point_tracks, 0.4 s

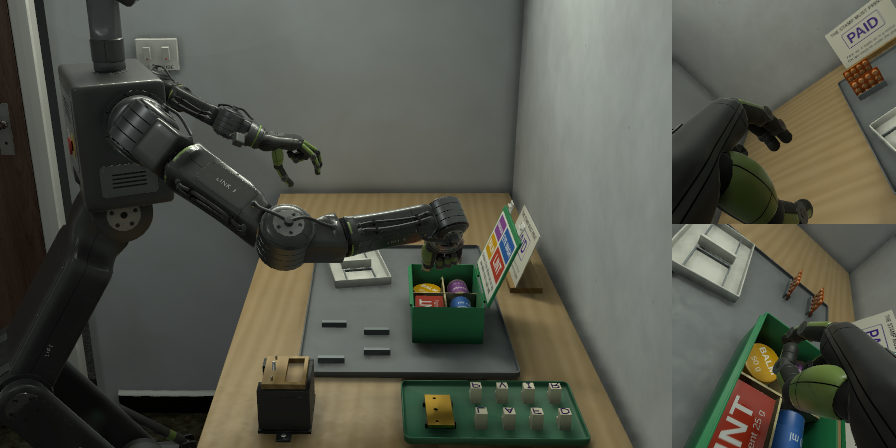R 196 113 1630, 3 88 47, 9 -47 88, 0, tips 33 78 94, 29 110 121, 5 40 64, -10 37 59, -22 38 54. L -81 -121 2021, 43 83 34, -90 42 11, 58, tips 15 -10 124, 24 -83 125, 6 -83 125, -10 -40 66, -21 -39 60. Base. Camera 778, -2 -93 -35
0: (434.7, 226.6, 1.574)
1: (433.2, 282.0, 1.622)
2: (433.0, 276.7, 1.639)
3: (0.033, 0.078, 0.094)
4: (0.029, 0.110, 0.121)
5: (0.005, 0.040, 0.064)
6: (-0.010, 0.037, 0.059)
7: (-0.022, 0.038, 0.054)
10: (280.0, 132.1, 1.980)
11: (288.1, 181.1, 2.025)
12: (316.3, 167.5, 2.017)
13: (0.015, -0.010, 0.124)
14: (0.024, -0.083, 0.125)
15: (0.006, -0.083, 0.125)
16: (-0.010, -0.040, 0.066)
17: (-0.021, -0.039, 0.060)
base: (0.000, 0.000, 0.000)

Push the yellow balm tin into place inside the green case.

0: (437.2, 246.2, 1.580)
1: (435.2, 300.8, 1.628)
2: (435.2, 295.2, 1.646)
10: (280.0, 132.0, 1.980)
11: (288.0, 181.1, 2.025)
12: (316.2, 167.5, 2.017)
14: (0.024, -0.084, 0.125)
15: (0.006, -0.084, 0.125)
17: (-0.021, -0.039, 0.059)
